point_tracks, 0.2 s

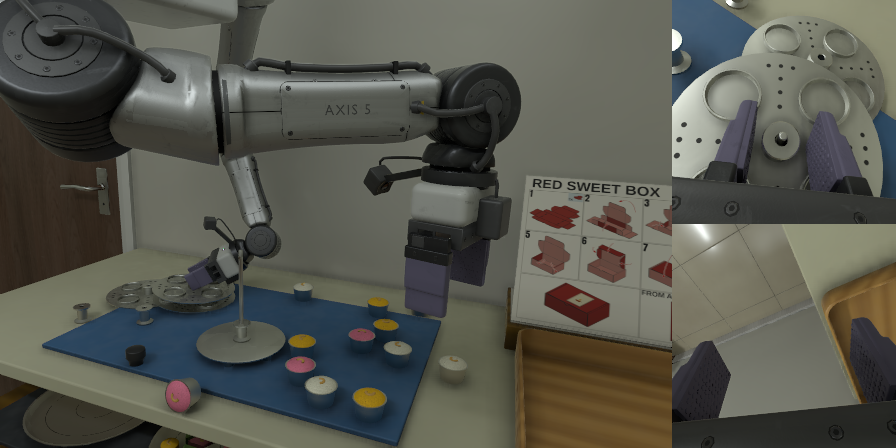R 113 61 463, -4 97 23, 58 -16 80, 94. L -318 120 1040, -89 45 -4, -16 -23 96, 41. Base. Camera 426, 4 -97 -23
0: (458.8, 163.6, 0.436)
1: (422.7, 300.3, 0.418)
2: (467.5, 269.6, 0.508)
10: (241.8, 252.0, 1.045)
11: (195.7, 271.6, 1.069)
12: (192.1, 280.8, 1.011)
base: (0.000, 0.000, 0.000)

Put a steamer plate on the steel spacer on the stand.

10: (241.9, 252.0, 1.045)
11: (195.3, 272.7, 1.061)
12: (192.7, 279.4, 1.019)
